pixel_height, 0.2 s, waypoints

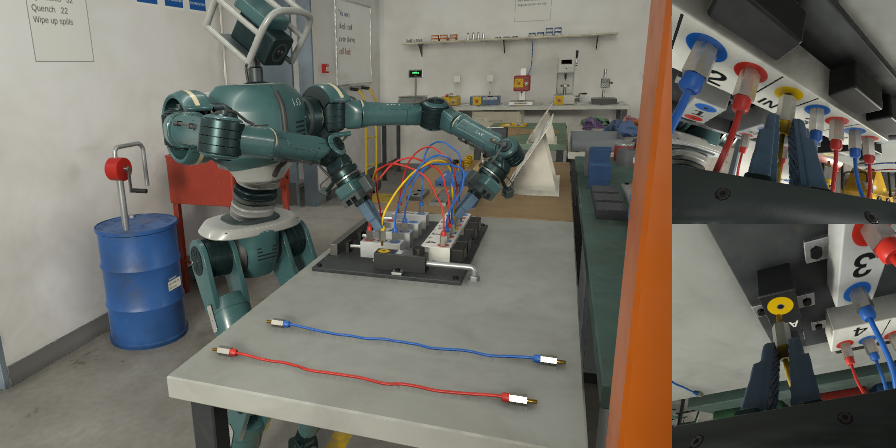R 88 352 1302, 53 82 -21, 36 1 93, 11. L 311 375 1476, -67 74 -12, 17 -1 -99, 10. Base. Camera 469, -1 26 97, 100 3 0

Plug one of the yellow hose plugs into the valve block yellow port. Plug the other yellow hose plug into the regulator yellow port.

R378224116500500500490 L457220073501500499490 B500500500
